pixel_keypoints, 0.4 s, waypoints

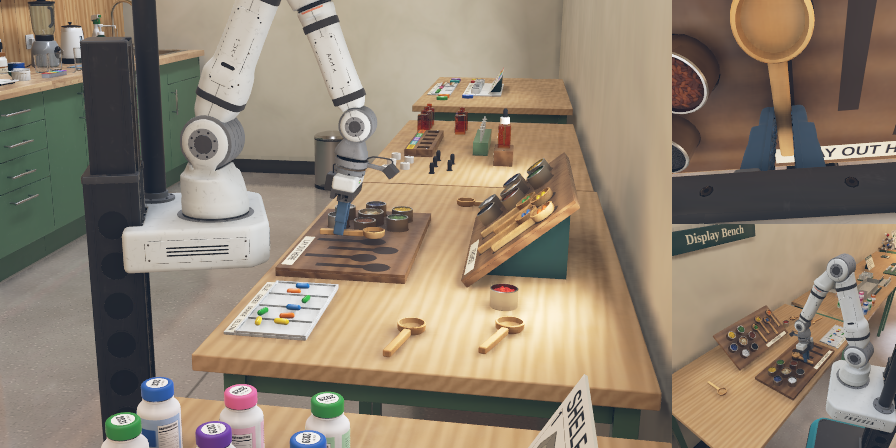R 9 8 1871, -16 94 29, -20 25 -95, 12. Base. Camera 541, -1 -97 -26

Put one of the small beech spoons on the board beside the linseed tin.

R513431502505509500502514503
